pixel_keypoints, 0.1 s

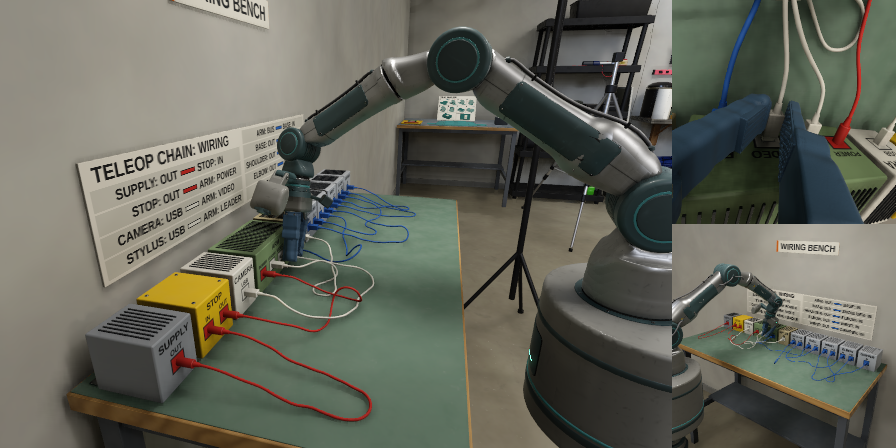R -103 72 902, -8 100 3, -26 1 -97, 14. Base. Camera 1239, 0 -94 -34

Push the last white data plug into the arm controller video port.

R455468502453545494450546510
